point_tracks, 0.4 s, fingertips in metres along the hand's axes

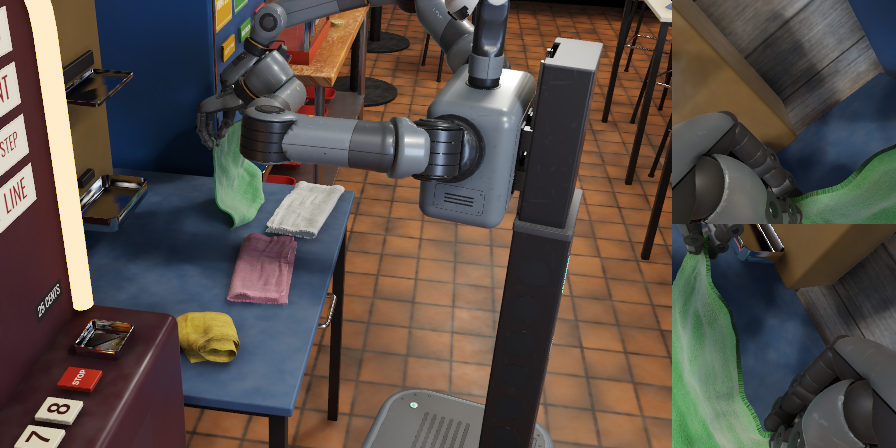R -228 -287 1986, 10 80 59, -94 27 -21, 0, tips 13 41 123, 24 52 125, 6 48 125, -13 48 121. L -274 -190 1821, -20 85 49, 97 23 -1, 0, tips 16 -41 124, 24 -54 125, 6 -52 125, -13 -48 121. Base. Camera 1705, 3 -88 -48
0: (233.6, 60.9, 1.915)
1: (245.9, 105.0, 1.988)
2: (238.1, 106.9, 1.983)
3 thumb: (0.013, 0.041, 0.123)
4 index: (0.024, 0.052, 0.125)
5 middle: (0.006, 0.048, 0.125)
6 ring: (-0.013, 0.048, 0.121)
10: (220.1, 88.4, 1.763)
11: (217.5, 139.2, 1.821)
12: (208.9, 137.2, 1.821)
13 thumb: (0.016, -0.041, 0.124)
14 index: (0.024, -0.054, 0.125)
15 middle: (0.006, -0.052, 0.125)
16 ring: (-0.013, -0.048, 0.121)
base: (0.000, 0.000, 0.000)

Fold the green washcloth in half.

0: (233.1, 60.3, 1.914)
1: (245.6, 104.4, 1.987)
2: (237.6, 106.4, 1.983)
3 thumb: (0.021, 0.074, 0.106)
4 index: (0.022, 0.031, 0.115)
5 middle: (0.006, 0.037, 0.119)
10: (220.0, 87.8, 1.762)
11: (217.4, 138.7, 1.820)
12: (208.8, 136.6, 1.821)
13 thumb: (0.022, -0.076, 0.105)
14 index: (0.022, -0.033, 0.115)
15 middle: (0.006, -0.040, 0.119)
16 ring: (-0.012, -0.048, 0.121)
